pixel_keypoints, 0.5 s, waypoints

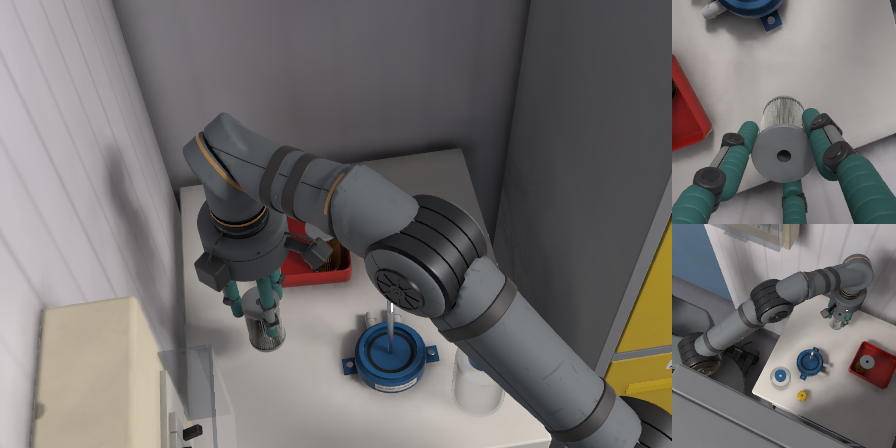R -97 110 1120, 5 60 80, 44 71 -56, 47. Camera 1089, -5 -61 -79

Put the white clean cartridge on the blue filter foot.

R552456399540526407563578408
